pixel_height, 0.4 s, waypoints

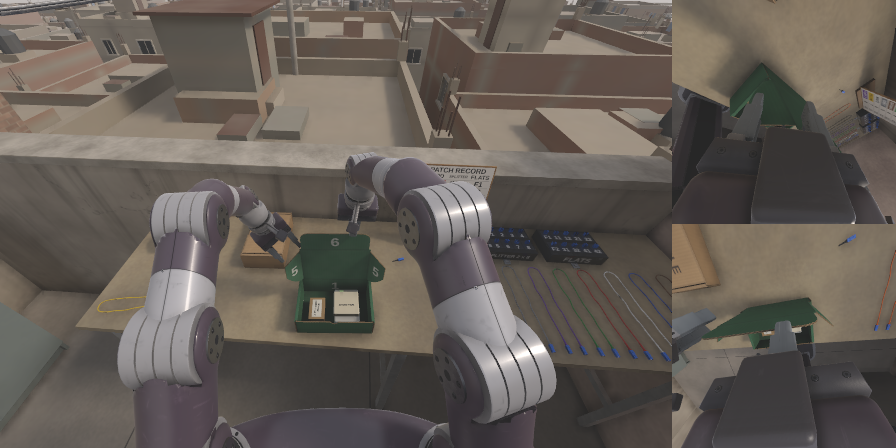R 48 538 536, -5 98 18, 100 5 0, 0. L -144 633 546, 38 92 10, 73 -36 57, 57. Base. Camera 837, 0 69 72, 100 0 0

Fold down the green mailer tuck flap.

R352230293498500500500 L287249204 B500500500
